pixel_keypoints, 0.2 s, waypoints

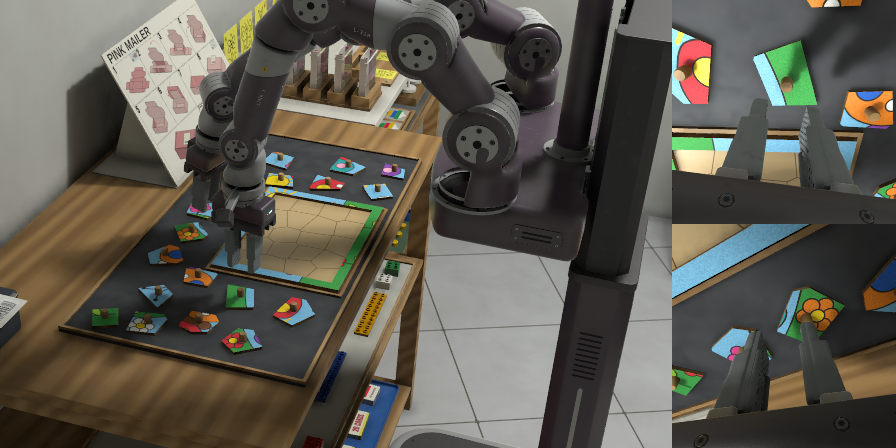R -239 -45 1949, -18 79 59, -54 42 -73, 28. L -154 61 1775, -4 86 51, -90 -25 36, 28. Base. Camera 1041, 4 -86 -51

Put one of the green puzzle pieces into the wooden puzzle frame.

R365387496365460496349475496 L407464500395550501418564499 B500500500
